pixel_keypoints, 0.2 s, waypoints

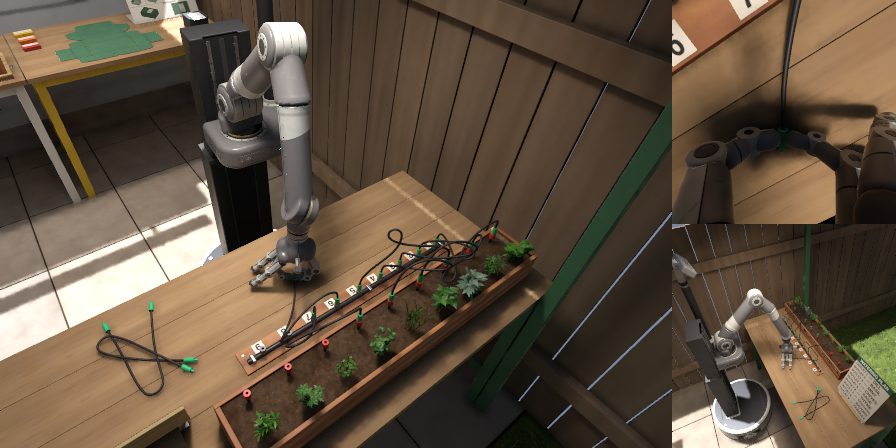R -129 165 1309, -12 74 66, -99 -4 -14, 6, tips 0 -17 158, 30 119 162, 0 12 160, -30 119 162. Base. Camera 1873, 4 -71 -70

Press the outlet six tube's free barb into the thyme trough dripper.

R459536497459577497454577498t500504497i500503498m500493497r500503497 B500500500
